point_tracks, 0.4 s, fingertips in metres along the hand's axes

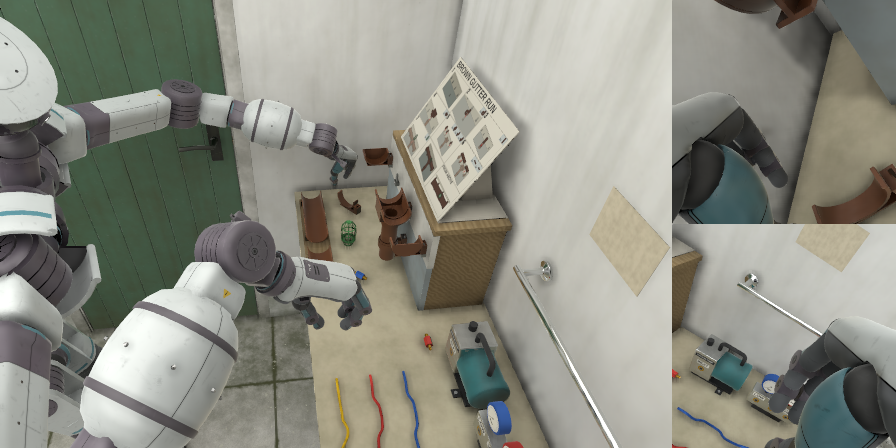R -8 159 820, 7 70 71, 99 -15 6, 24, tips 21 36 153, 34 80 154, 9 80 154. L 17 -168 1764, -16 65 74, -67 48 -57, 23, tips 21 -28 153, 22 -88 155, 9 -55 92. Base. Camera 1161, 2 -75 -66
0: (324.5, 272.5, 0.735)
1: (317.5, 318.9, 0.819)
2: (343.0, 314.6, 0.821)
3 thumb: (0.021, 0.036, 0.153)
4 index: (0.034, 0.080, 0.154)
5 middle: (0.009, 0.080, 0.154)
10: (345.4, 151.9, 1.675)
11: (335.7, 179.5, 1.752)
12: (343.5, 174.5, 1.776)
13 thumb: (0.021, -0.028, 0.153)
14 index: (0.022, -0.088, 0.155)
15 middle: (0.009, -0.055, 0.092)
base: (0.000, 0.000, 0.000)

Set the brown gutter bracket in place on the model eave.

0: (324.6, 272.8, 0.735)
1: (317.5, 319.2, 0.819)
2: (343.0, 314.9, 0.821)
3 thumb: (0.021, 0.035, 0.153)
5 middle: (0.009, 0.080, 0.155)
10: (345.5, 156.7, 1.685)
11: (335.6, 183.2, 1.764)
12: (343.7, 178.2, 1.787)
14 index: (0.022, -0.088, 0.154)
15 middle: (0.009, -0.054, 0.092)
